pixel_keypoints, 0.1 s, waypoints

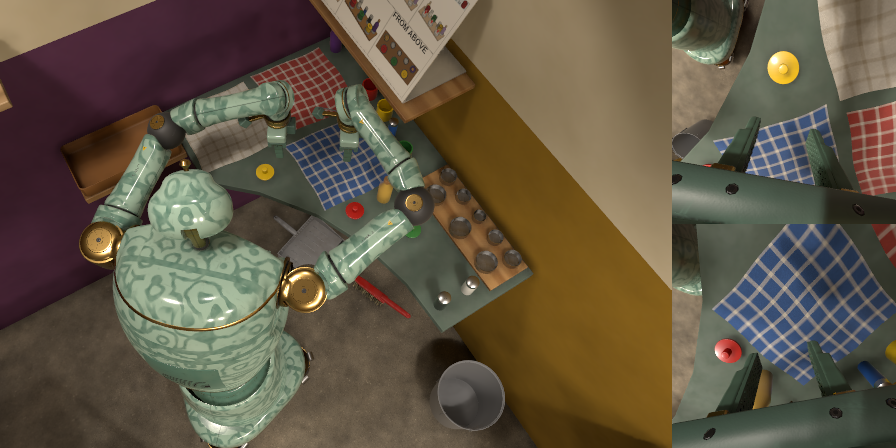R 31 -207 1522, -4 40 92, 4 -91 40, 51. L -152 -217 1524, -3 41 91, 4 -91 41, 51. Base. Camera 1451, 3 -41 -91

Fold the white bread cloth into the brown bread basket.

R513349500510403500511370500 L441343500 B504498513
